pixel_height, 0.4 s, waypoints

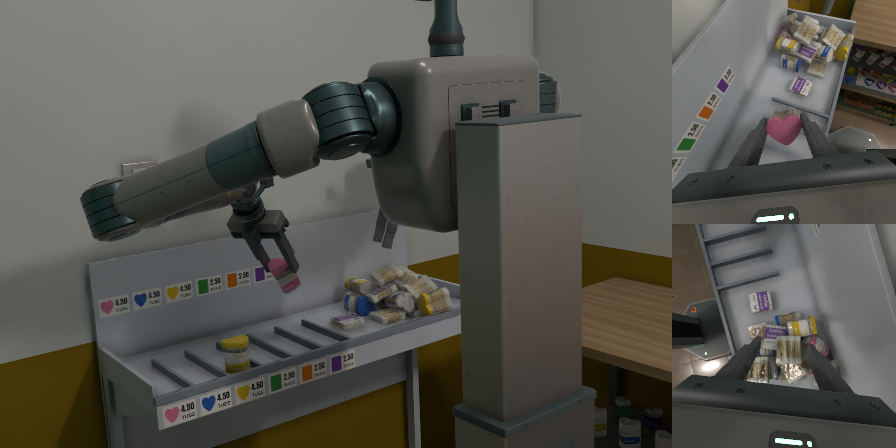R 100 437 2029, -28 96 -8, -21 2 98, 84. L -153 433 1789, 28 82 50, 89 -4 -45, 60. Base. Camera 630, -1 19 98, 100 5 0

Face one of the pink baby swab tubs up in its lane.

R390243179518483497500 L229286181460450494498 B500500500
